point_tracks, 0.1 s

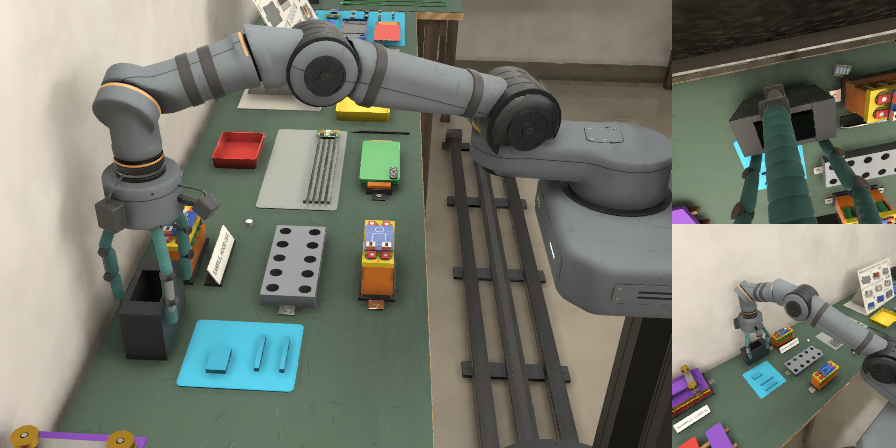R -252 99 1131, 0 84 53, -47 -47 75, 101. Base. Camera 762, 0 -84 -54
0: (147.4, 221.2, 1.067)
1: (171.2, 316.4, 1.086)
2: (145.5, 270.7, 1.176)
base: (0.000, 0.000, 0.000)

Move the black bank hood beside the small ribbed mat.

0: (148.6, 222.8, 1.069)
1: (168.1, 311.3, 1.100)
2: (149.2, 277.6, 1.166)
